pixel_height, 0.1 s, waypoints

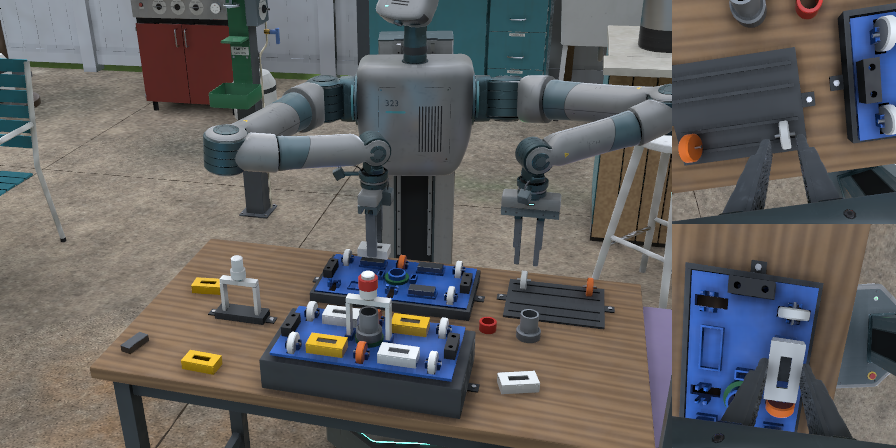R 63 914 1753, 0 100 1, 29 -1 96, 40. L 415 908 1658, 0 100 0, -96 0 28, 32. Base. Camera 994, -2 44 90, 100 4 0

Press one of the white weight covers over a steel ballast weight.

R374247076500500500490 L525258086500500499500 B500500500
